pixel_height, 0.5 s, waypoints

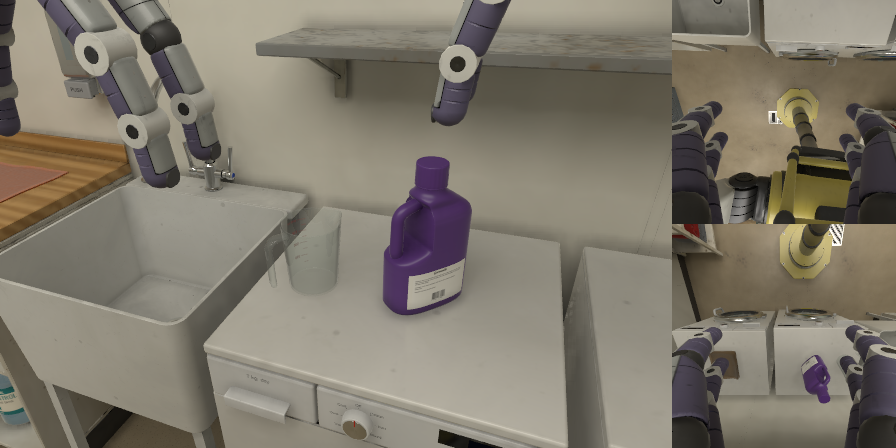R 202 93 343, 0 100 0, -94 0 34, 202, tips 29 -117 235, 29 116 235, -29 116 235, -29 -116 235. L -237 131 405, 0 100 0, 94 0 -34, 202, tips 29 117 235, 29 -117 235, -29 -117 235, -29 117 234. Camera 597, -1 49 87, 100 2 0

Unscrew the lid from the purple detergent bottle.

R609098500500502500474t500516499i500482499m500482499r500518499 L083137460505506496473t500484500i500519500m500519500r500481500
